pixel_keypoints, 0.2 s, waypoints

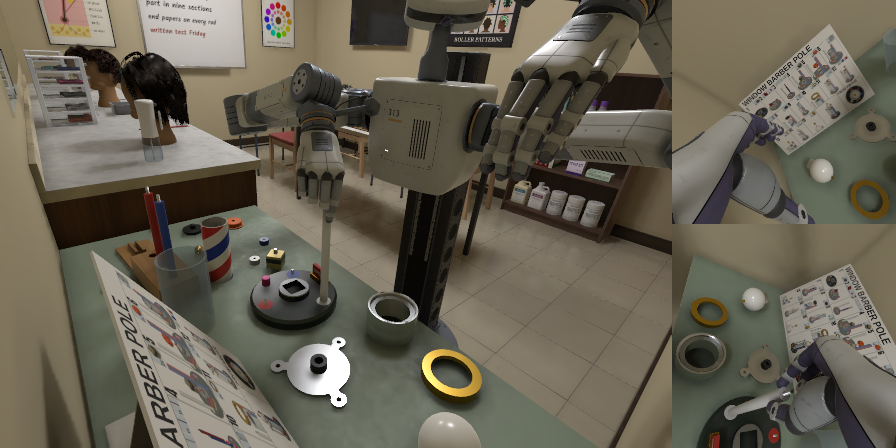R -14 -22 613, -5 90 44, 16 44 -88, 9, tips 16 28 124, 16 60 126, 7 45 70, -10 42 61, -22 40 56. L 202 -73 372, -5 90 44, 80 -23 56, 96, tips 15 12 123, 21 -106 124, 4 -106 125, -13 -107 122, -28 -104 102. Base. Camera 470, 5 -90 -44

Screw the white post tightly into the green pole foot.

R494380500490476496492484503t491503500i509499500m500500500r500500499l500500500 L722208500 B500500500
